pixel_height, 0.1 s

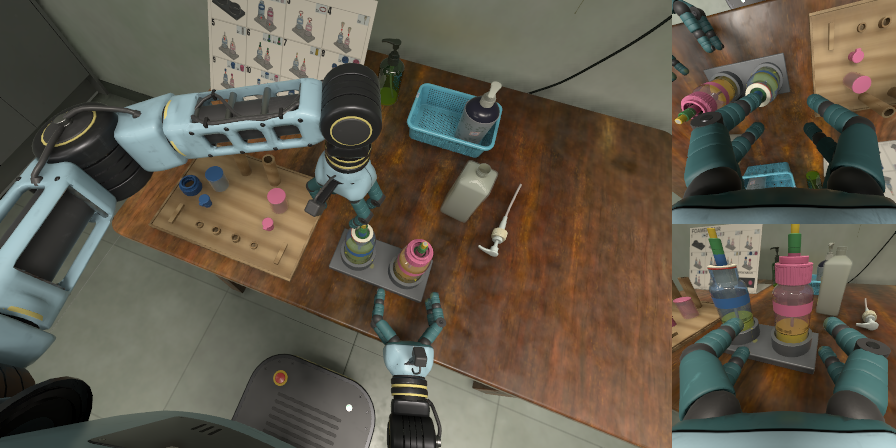R 136 629 127, 7 10 99, 100 1 -7, 83, tips 19 -50 131, 19 49 131, -19 49 131, -19 -50 132. L 16 497 262, -1 100 -2, -84 0 54, 46, tips 18 31 131, 19 -31 131, -19 -31 131, -19 32 131. Base. Camera 711, 1 91 41, 100 -1 0

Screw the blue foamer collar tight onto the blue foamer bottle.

R404299082500500500501t500500500i500500500m500500500r500500500 L342204213500499500501t501501500i500500500m500500500r500500500 B500500500
